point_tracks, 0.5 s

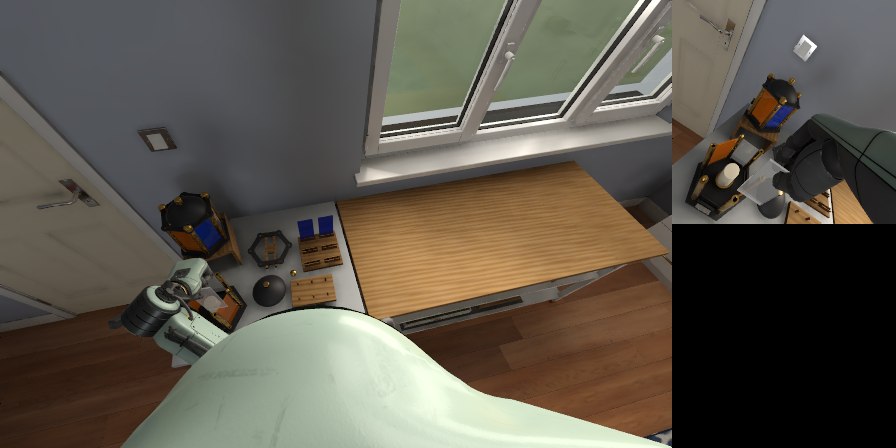R -374 181 748, 0 54 84, -18 -83 53, 0, tips 20 45 148, 30 63 150, 9 64 150, -13 51 68. Base. Camera 1787, 0 -57 -82
0: (177.3, 272.1, 0.647)
1: (198.2, 292.6, 0.743)
2: (198.8, 285.6, 0.754)
3: (0.020, 0.045, 0.148)
4: (0.030, 0.063, 0.150)
5: (0.009, 0.064, 0.150)
6: (-0.013, 0.051, 0.068)
base: (0.000, 0.000, 0.000)

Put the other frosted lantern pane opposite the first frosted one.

0: (155.8, 295.7, 0.647)
1: (179.1, 313.2, 0.742)
2: (180.1, 305.9, 0.753)
3: (0.021, 0.057, 0.145)
4: (0.030, 0.058, 0.148)
5: (0.008, 0.058, 0.147)
